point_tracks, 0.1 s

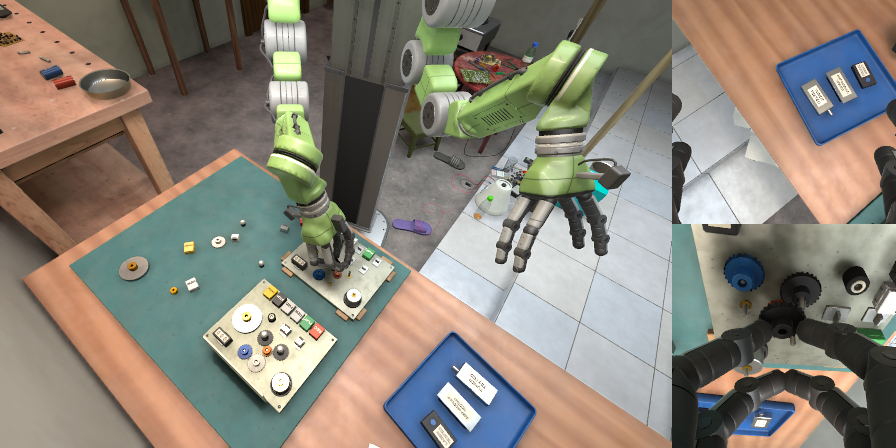R 6 79 689, 30 72 62, 49 -67 55, 15, tips 18 -14 147, 18 16 147, -18 5 143, -18 -5 144. L 336 44 499, 9 96 25, -97 14 -20, 126, tips 18 74 147, 18 -74 147, -18 -74 147, -18 74 147. Base. Camera 1518, 8 -60 -80
0: (319.5, 218.8, 0.614)
1: (333.7, 265.5, 0.680)
2: (341.6, 253.6, 0.698)
3: (0.018, -0.014, 0.147)
4: (0.018, 0.016, 0.147)
5: (-0.018, 0.005, 0.143)
6: (-0.018, -0.005, 0.144)
10: (556.1, 173.8, 0.469)
11: (509.9, 258.7, 0.484)
12: (588.0, 243.5, 0.513)
13: (0.018, 0.074, 0.147)
14: (0.018, -0.074, 0.147)
15: (-0.018, -0.074, 0.147)
16: (-0.018, 0.074, 0.147)
base: (0.000, 0.000, 0.000)

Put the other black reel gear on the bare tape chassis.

0: (336.7, 224.1, 0.610)
1: (351.4, 268.2, 0.678)
2: (355.7, 261.1, 0.690)
3: (0.018, 0.002, 0.139)
4: (0.018, -0.007, 0.135)
5: (-0.018, -0.010, 0.135)
6: (-0.018, 0.010, 0.135)
10: (556.1, 173.6, 0.469)
11: (509.8, 258.5, 0.484)
12: (587.9, 243.4, 0.513)
